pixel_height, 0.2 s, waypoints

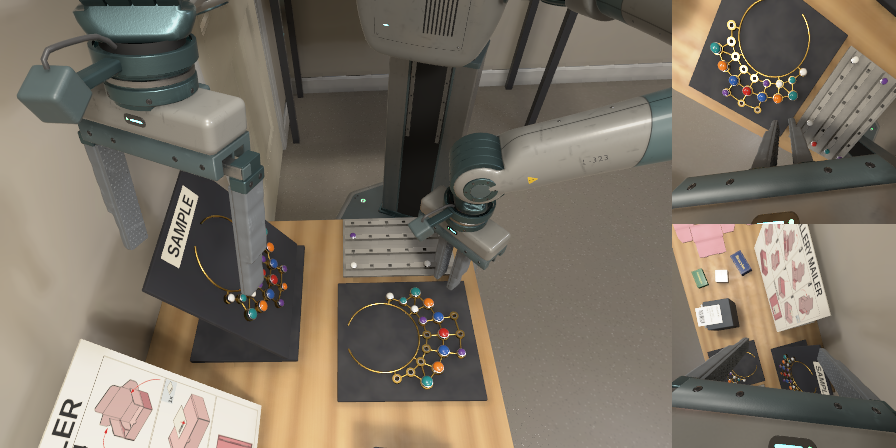R -159 345 237, -10 97 -22, -92 0 40, 128. L 160 656 392, 0 100 0, -64 0 77, 18. Base. Camera 697, -4 79 62, 100 5 0

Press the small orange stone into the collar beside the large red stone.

R189254352 L447259035501521499500 B500500500
